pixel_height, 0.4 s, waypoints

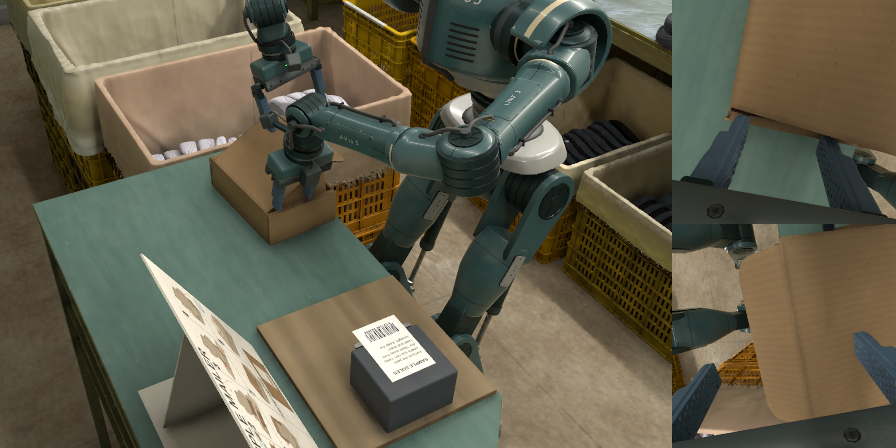R -60 769 1307, 24 97 -4, -79 17 -59, 110. L -62 867 1164, -15 96 22, 82 0 57, 56. Base. Camera 966, 1 62 78, 100 -2 0

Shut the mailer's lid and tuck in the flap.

R301140124478507532500 L290210069 B500500500
